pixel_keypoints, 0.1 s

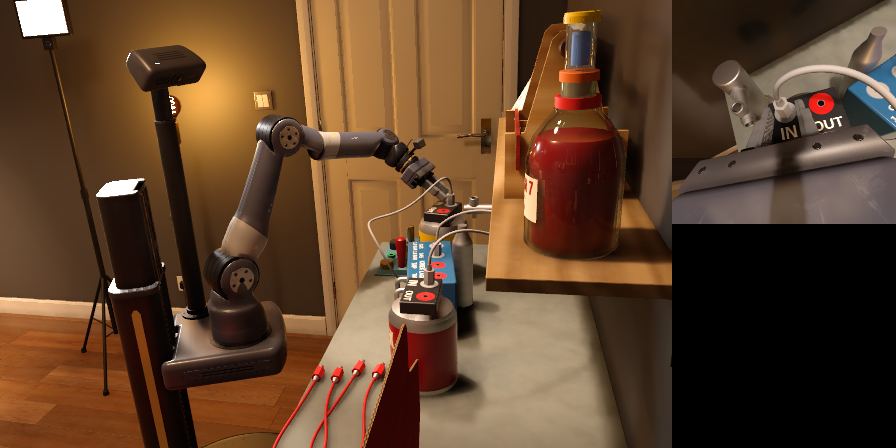R 300 -81 1651, 74 65 -18, -48 34 -81, 33. Base. Camera 733, -8 -94 -34

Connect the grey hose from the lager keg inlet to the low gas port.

R565404499601441502595451502
